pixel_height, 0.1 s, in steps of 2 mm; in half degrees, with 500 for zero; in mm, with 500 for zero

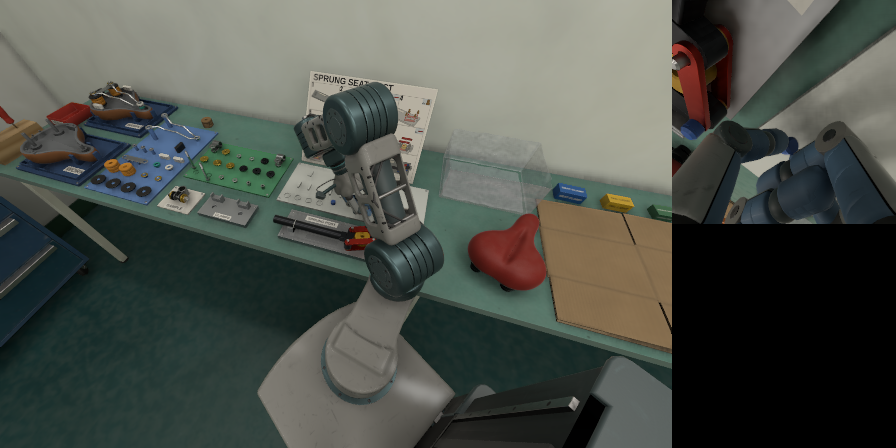R 99 641 551, 49 84 -22, 36 4 93, 9, tips 0 -8 157, -14 0 122, 0 20 159, 23 0 95. Camera 1462, 0 79 61, 100 0 0

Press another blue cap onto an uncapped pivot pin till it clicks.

R367208412503495519491t500508496i495500492m500488494r500500503
